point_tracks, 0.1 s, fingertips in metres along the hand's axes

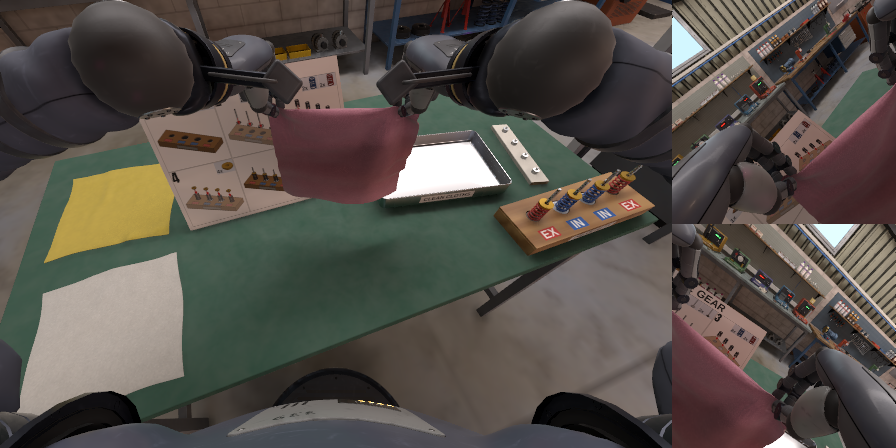R 102 -175 406, -8 20 98, -18 -97 18, 0, tips 17 43 122, 22 57 126, 4 52 124, -12 50 122, -28 52 109. L -94 -176 408, 9 20 98, -19 96 -18, 0, tips 16 -42 123, 22 -56 126, 4 -53 124, -12 -49 122, -27 -51 110. Base. Head 0 55. Camera 540, 0 -57 -82
0: (440.0, 35.8, 0.289)
1: (404.8, 111.9, 0.404)
2: (401.7, 100.0, 0.408)
3 thumb: (0.017, 0.043, 0.122)
4 index: (0.022, 0.057, 0.126)
5 middle: (0.004, 0.052, 0.124)
6 ring: (-0.012, 0.050, 0.122)
7 little: (-0.028, 0.052, 0.109)
10: (237.1, 35.8, 0.291)
11: (270.7, 111.6, 0.406)
12: (273.9, 99.8, 0.410)
13 thumb: (0.016, -0.042, 0.123)
14 index: (0.022, -0.056, 0.126)
15 middle: (0.004, -0.053, 0.124)
16 ring: (-0.012, -0.049, 0.122)
17 little: (-0.027, -0.051, 0.110)
base: (0.000, 0.000, 0.000)
head: (0.002, 0.960)

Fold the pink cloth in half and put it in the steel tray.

0: (440.2, 35.6, 0.288)
1: (404.8, 111.9, 0.403)
2: (401.7, 100.0, 0.407)
3 thumb: (0.017, 0.053, 0.118)
4 index: (0.021, 0.046, 0.122)
5 middle: (0.004, 0.051, 0.123)
6 ring: (-0.012, 0.051, 0.122)
7 little: (-0.027, 0.053, 0.109)
10: (236.7, 35.4, 0.289)
11: (270.6, 111.5, 0.405)
12: (273.7, 99.6, 0.408)
13 thumb: (0.017, -0.055, 0.118)
14 index: (0.020, -0.045, 0.122)
15 middle: (0.004, -0.051, 0.123)
base: (0.021, -0.001, -0.080)
head: (0.004, 0.959)
